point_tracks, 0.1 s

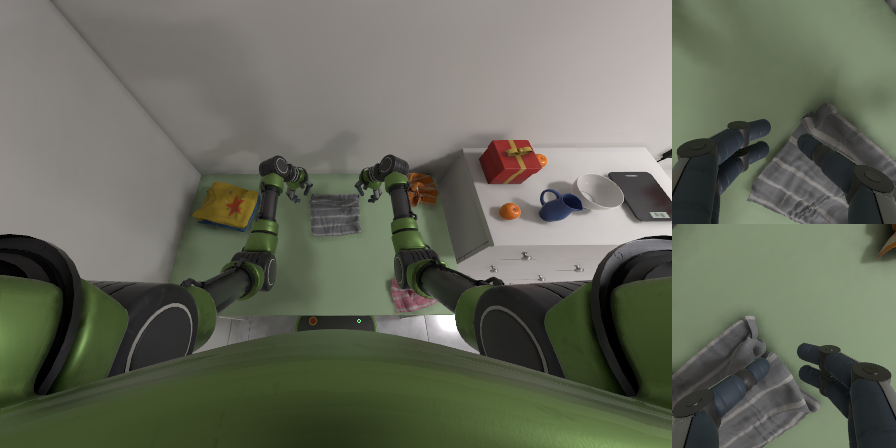R 133 -122 965, 0 44 90, 85 47 -23, 25, tips 0 -22 145, 12 21 146, -12 21 146. L -150 -123 964, -1 43 90, 81 -53 26, 25, tips 0 21 145, 12 -21 146, -12 -21 146. Base. Head 0 64. Camera 1683, 0 -43 -90
0: (369.7, 177.4, 0.857)
1: (361.3, 192.4, 0.970)
2: (370.6, 197.0, 0.960)
3: (0.000, -0.022, 0.145)
4: (0.012, 0.021, 0.146)
5: (-0.012, 0.021, 0.146)
10: (296.0, 177.2, 0.856)
11: (304.6, 191.9, 0.970)
12: (295.8, 197.0, 0.958)
13: (0.000, 0.021, 0.145)
14: (0.012, -0.021, 0.146)
15: (-0.012, -0.021, 0.146)
base: (0.000, 0.000, 0.000)
head: (0.002, 1.121)

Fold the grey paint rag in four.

0: (368.7, 176.9, 0.863)
1: (361.4, 192.1, 0.976)
2: (369.2, 196.7, 0.965)
3: (0.000, -0.021, 0.145)
4: (0.012, 0.020, 0.146)
5: (-0.012, 0.020, 0.146)
10: (297.8, 176.8, 0.862)
11: (305.1, 192.0, 0.975)
12: (297.9, 196.8, 0.963)
13: (0.000, 0.019, 0.145)
14: (0.012, -0.019, 0.146)
15: (-0.012, -0.020, 0.146)
